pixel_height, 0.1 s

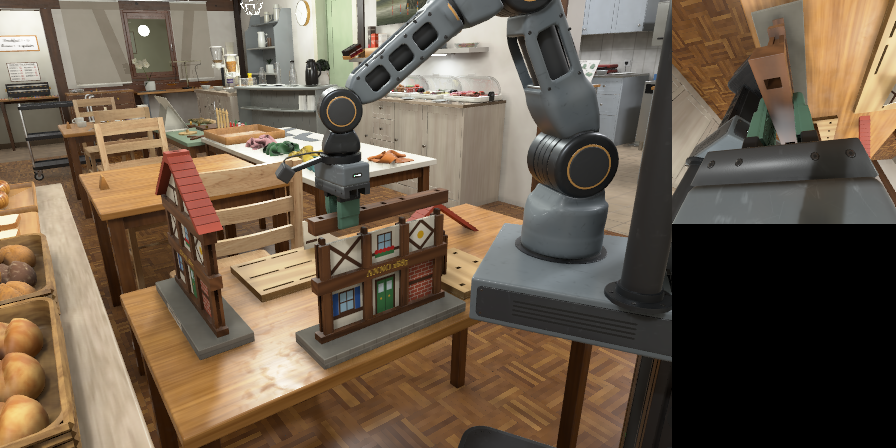R 1 270 796, 0 100 1, -54 -1 84, 24. Base. Camera 521, -1 33 94, 100 4 0

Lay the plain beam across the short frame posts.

R342220246500501500477 B500500500
